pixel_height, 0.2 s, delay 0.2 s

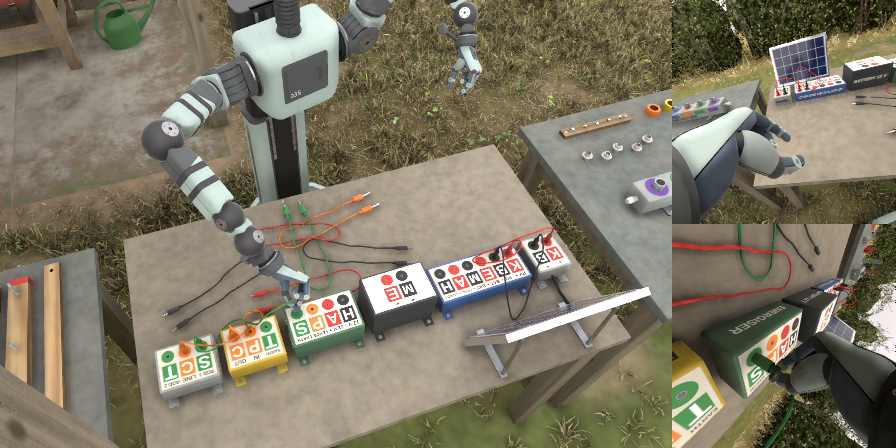R -95 1123 563, 10 68 -73, 92 21 32, 0, tips 12 33 104, 14 41 105, 5 37 58, -8 34 52. L 347 988 1193, -41 84 -35, -66 0 76, 14, tips 13 -20 104, 13 -58 105, 6 -37 62, -9 -34 55. Base. Camera 1238, 0 81 58, 100 0 0

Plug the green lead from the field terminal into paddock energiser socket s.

R293310090502500502501t502517494i502484493m500500496r500500497 L456087251500500500499t500500500i500500500m499500500r500500500 B500500500
